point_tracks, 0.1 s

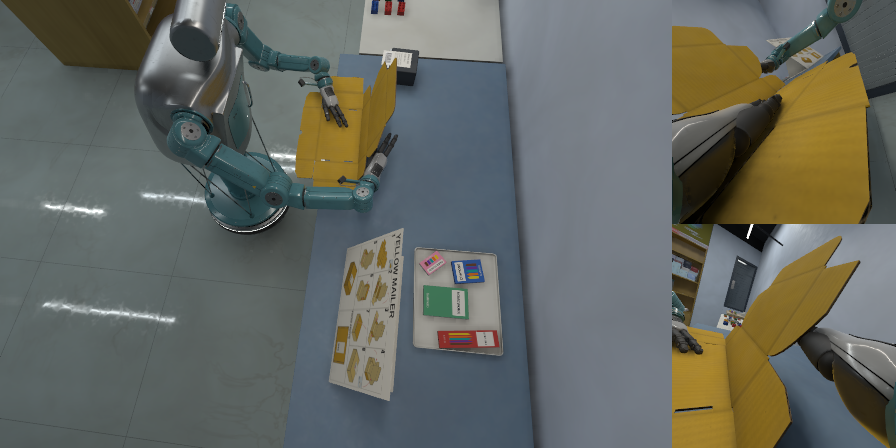R 138 -240 1254, 0 -38 92, 60 -74 -31, 29, tips 54 104 74, 27 143 97, 4 153 102. L -23 -426 1443, 3 75 66, -50 -56 65, 35, tips 55 -104 75, 27 -146 93, 5 -160 94. Base. Camera 1920, -3 -35 -93
0: (376.4, 164.4, 1.143)
1: (368.7, 162.3, 1.262)
2: (377.2, 151.6, 1.247)
3: (0.054, 0.104, 0.074)
4: (0.027, 0.143, 0.097)
5: (0.004, 0.153, 0.102)
10: (328.4, 92.3, 1.363)
11: (326.4, 118.6, 1.461)
12: (332.9, 123.4, 1.425)
13: (0.055, -0.104, 0.075)
14: (0.027, -0.146, 0.093)
15: (0.005, -0.160, 0.094)
base: (0.000, 0.000, 0.000)

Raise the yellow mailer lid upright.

0: (373.2, 160.8, 1.130)
1: (361.8, 162.5, 1.249)
2: (369.4, 150.5, 1.239)
3: (0.056, 0.103, 0.073)
4: (0.027, 0.143, 0.096)
10: (329.0, 94.0, 1.369)
11: (326.9, 120.1, 1.464)
12: (331.6, 124.0, 1.440)
14: (0.025, -0.140, 0.100)
15: (0.000, -0.146, 0.109)
